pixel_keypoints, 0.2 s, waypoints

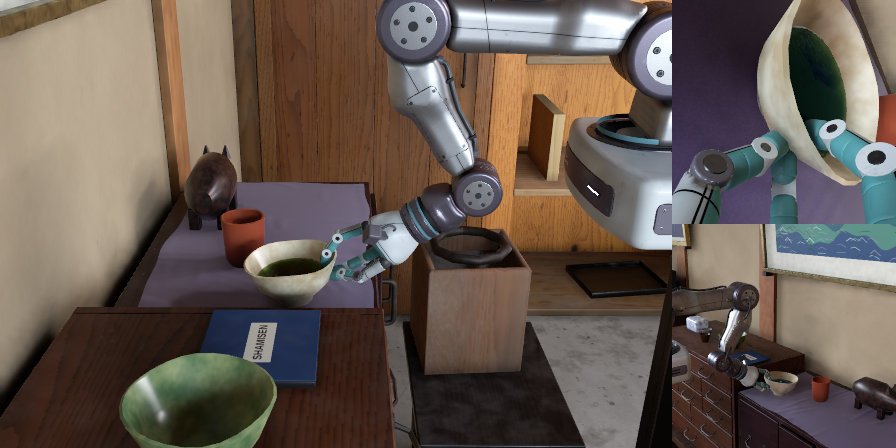R -1 66 1020, -81 50 31, -20 -73 66, 5, tips 0 -4 123, 15 8 124, -5 3 122. Camera 516, -1 -92 -39

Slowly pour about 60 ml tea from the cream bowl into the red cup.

R568474493498547494496531491t500507496i490494495m508495495
